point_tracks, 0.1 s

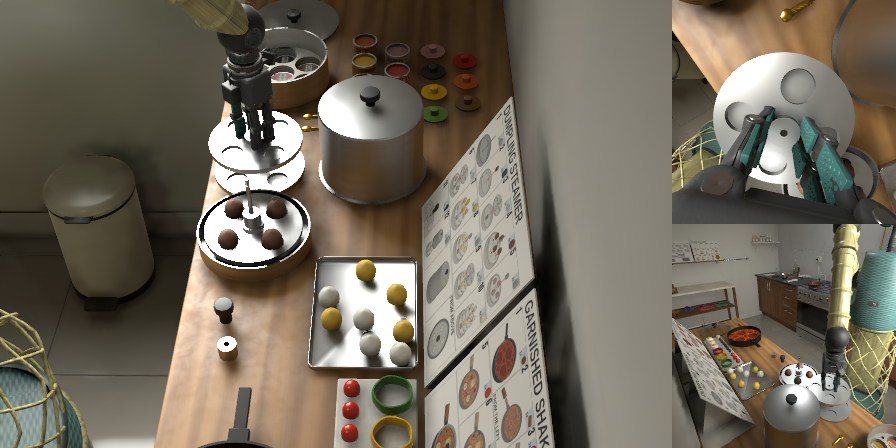R -155 -176 1966, 5 71 70, 67 50 -56, 35. Camera 1348, -5 -72 -70
0: (246.6, 79.2, 1.882)
1: (244.6, 123.9, 1.981)
2: (262.6, 136.9, 1.951)

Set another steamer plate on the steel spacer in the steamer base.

0: (244.0, 74.3, 1.845)
1: (243.3, 121.2, 1.942)
2: (258.5, 132.1, 1.917)
